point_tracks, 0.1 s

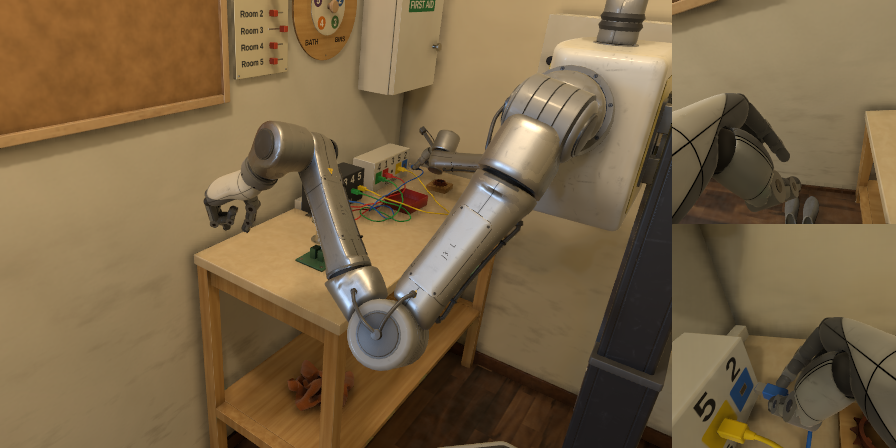R 301 -215 1943, -57 48 67, 59 -32 74, 3, tips 16 37 134, 17 63 135, 7 49 66, -11 47 59. L -193 2 1012, 0 73 69, 99 10 -10, 10, tips 16 -32 134, 16 -70 135, 7 -47 80, -11 -44 71. Base. Camera 1511, 5 -90 -43
0: (439.1, 146.3, 1.863)
1: (414.8, 165.7, 1.935)
2: (417.8, 164.2, 1.952)
3: (0.016, 0.037, 0.134)
4: (0.017, 0.063, 0.135)
5: (0.007, 0.049, 0.066)
6: (-0.011, 0.047, 0.059)
10: (226.4, 174.7, 0.930)
11: (242.6, 224.5, 1.011)
12: (227.5, 223.0, 1.014)
13: (0.016, -0.032, 0.134)
14: (0.016, -0.070, 0.135)
15: (0.007, -0.047, 0.080)
16: (-0.011, -0.044, 0.071)
base: (0.000, 0.000, 0.000)

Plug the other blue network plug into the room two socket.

0: (439.0, 146.1, 1.862)
1: (415.0, 165.4, 1.935)
2: (417.6, 164.1, 1.950)
3: (0.019, 0.054, 0.128)
4: (0.020, 0.048, 0.129)
5: (0.007, 0.049, 0.067)
10: (226.5, 174.7, 0.929)
11: (242.6, 224.5, 1.011)
12: (227.7, 223.0, 1.013)
13: (0.016, -0.033, 0.134)
16: (-0.011, -0.044, 0.070)
